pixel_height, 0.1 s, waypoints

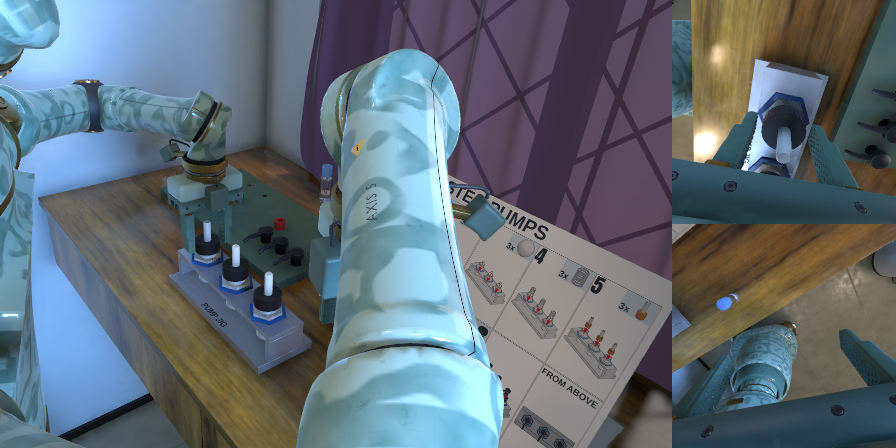R 46 331 359, 0 100 0, 39 0 -92, 110. L -176 515 813, -1 100 -1, 76 1 65, 54. Base. Camera 614, 4 50 87, 100 -8 0

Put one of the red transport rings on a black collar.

R357353283 L206224128 B500500500
